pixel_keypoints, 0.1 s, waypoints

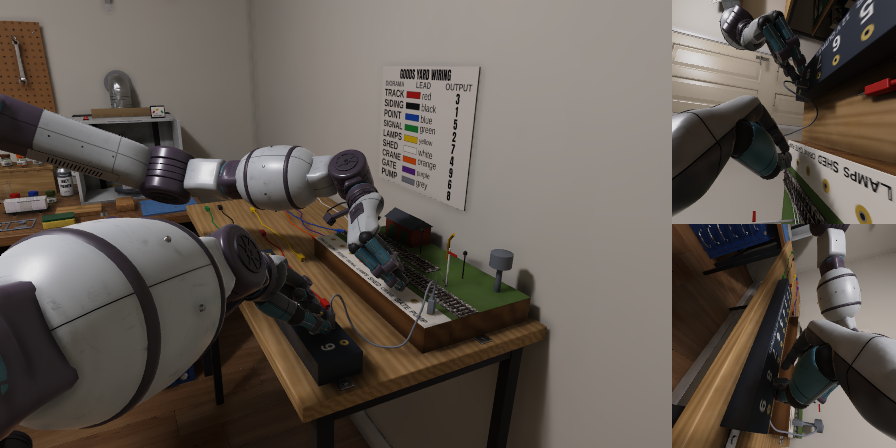R -32 146 717, 67 57 48, -28 -40 87, 17, tips 21 32 153, 23 84 155, 9 54 93. L 113 101 796, 61 78 -12, 34 -13 93, 0, tips 23 -49 150, 25 -67 152, 9 -54 90. Base. Camera 445, 1 -94 -33

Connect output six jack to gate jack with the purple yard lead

R417575493476644490470621496t500500500i500500500m500500500 L513489519553563538552568526t499512503i498487503m500499502 B501501499
